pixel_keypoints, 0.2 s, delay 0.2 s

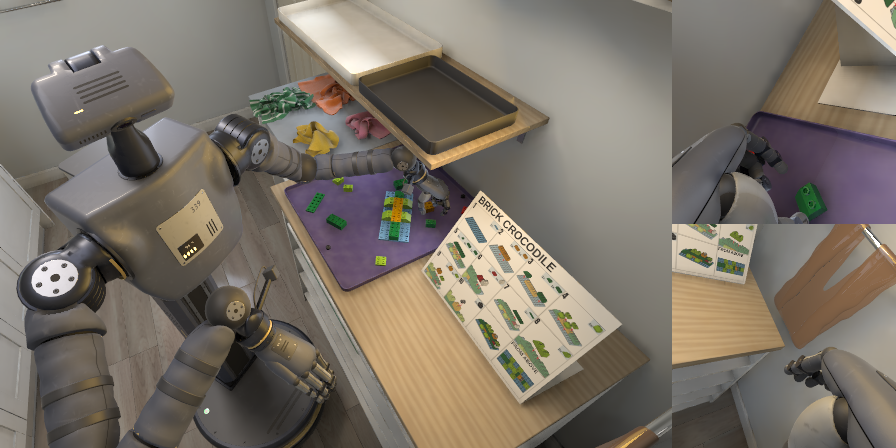R -62 285 759, 7 67 74, 92 25 -32, 96, tips 15 -12 123, 21 106 124, 4 106 125, -13 107 122, -28 104 102. L 309 -38 1232, 7 67 74, -98 -9 18, 27, tips 15 -17 124, 15 -76 126, 7 -43 74, -10 -40 66, -21 -39 60. Base. Camera 976, -7 -67 -74

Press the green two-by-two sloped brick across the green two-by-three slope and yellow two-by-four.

R458674500 L598451525588491522600493524t500496501i500505500m500500500l500500500
